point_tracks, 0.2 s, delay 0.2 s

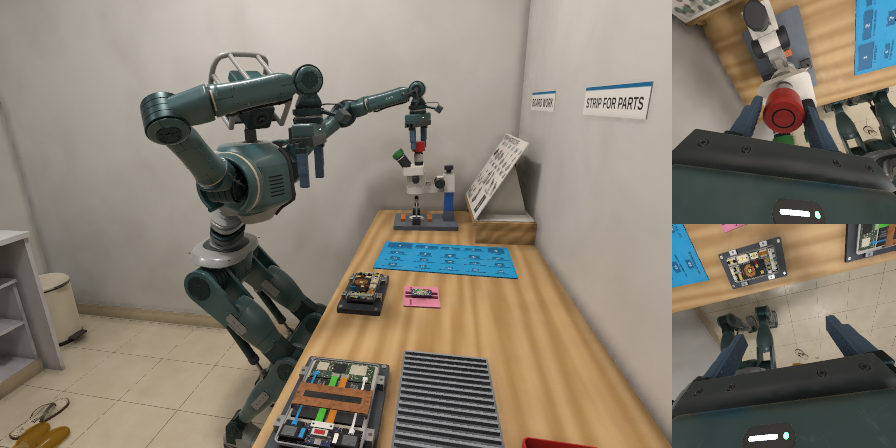R -54 -108 892, 5 96 29, -23 29 -93, 110. L 325 -310 1530, 8 95 30, -71 27 -65, 58. Base. Camera 484, -5 -96 -29
0: (308.2, 122.3, 0.858)
1: (319.2, 171.4, 0.953)
2: (303.0, 181.6, 0.832)
10: (416.9, 112.8, 1.495)
11: (411.8, 145.7, 1.505)
12: (423.1, 143.0, 1.556)
base: (0.000, 0.000, 0.000)

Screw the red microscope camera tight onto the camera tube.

10: (416.9, 112.8, 1.495)
11: (415.3, 144.8, 1.521)
12: (419.7, 143.8, 1.540)
